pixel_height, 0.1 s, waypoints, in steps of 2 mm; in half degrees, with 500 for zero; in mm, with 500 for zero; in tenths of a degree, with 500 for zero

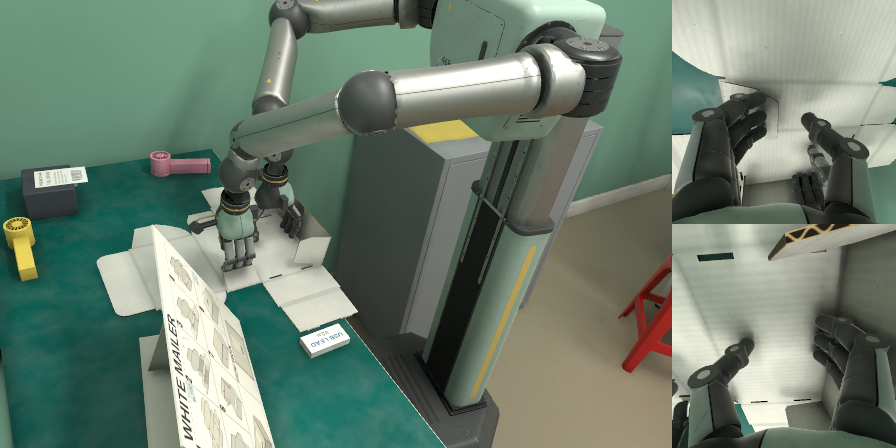R -63 802 1089, 0 100 1, 85 -1 53, 70, tips 0 -45 145, 23 43 147, 0 43 146, -23 43 146. L -146 778 960, -8 99 15, -51 -17 84, 40, tips 0 30 145, 23 -28 146, 0 -28 146, -23 -28 147. Base. Camera 1622, 7 57 82, 99 -12 0

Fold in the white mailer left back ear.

R271232408500501502501t500500500i500500500m500501500r500500500 L229253421500500501499t500500499i500501500m500501499r500500500 B500500500
